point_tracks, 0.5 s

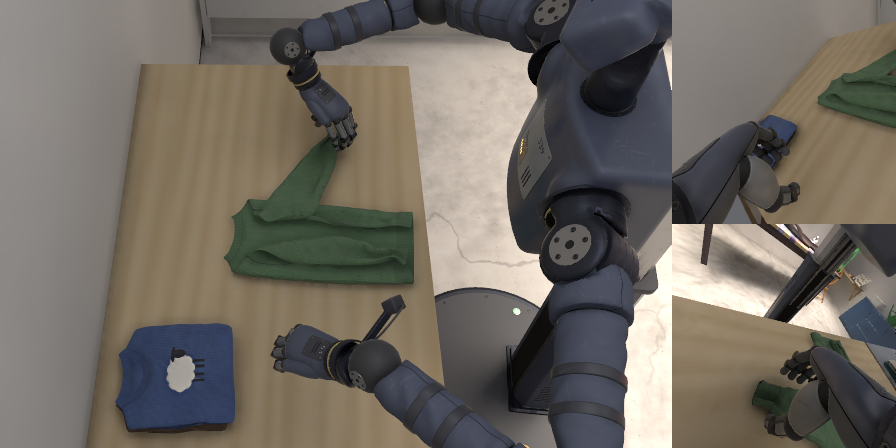R -7 -202 1652, -4 55 84, 82 50 -29, 59, tips 15 10 124, 21 84 126, 4 84 126, -13 85 122, -28 86 109. L -40 216 1244, -4 42 91, 87 45 -17, 40, tips 15 -20 124, 21 -75 126, 4 -74 125, -13 -75 121, -27 -77 109. Base. Camera 1327, 4 -54 -84
0: (333.6, 90.7, 1.551)
1: (316.6, 120.8, 1.663)
2: (346.8, 137.7, 1.640)
3: (0.015, 0.010, 0.124)
4: (0.021, 0.084, 0.126)
5: (0.004, 0.084, 0.126)
6: (-0.013, 0.085, 0.122)
7: (-0.028, 0.086, 0.109)
10: (311.8, 334.8, 1.135)
11: (326.5, 365.0, 1.239)
12: (294.5, 347.2, 1.249)
13: (0.015, -0.020, 0.124)
14: (0.021, -0.075, 0.126)
15: (0.004, -0.074, 0.125)
16: (-0.013, -0.075, 0.121)
17: (-0.027, -0.077, 0.109)
base: (0.000, 0.000, 0.000)

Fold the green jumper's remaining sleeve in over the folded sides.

0: (333.0, 101.1, 1.568)
1: (315.9, 130.1, 1.680)
2: (346.2, 146.4, 1.658)
4: (0.021, 0.083, 0.126)
5: (0.004, 0.083, 0.126)
6: (-0.013, 0.084, 0.121)
10: (311.8, 334.8, 1.136)
11: (326.6, 364.9, 1.239)
12: (294.5, 347.1, 1.249)
14: (0.021, -0.074, 0.126)
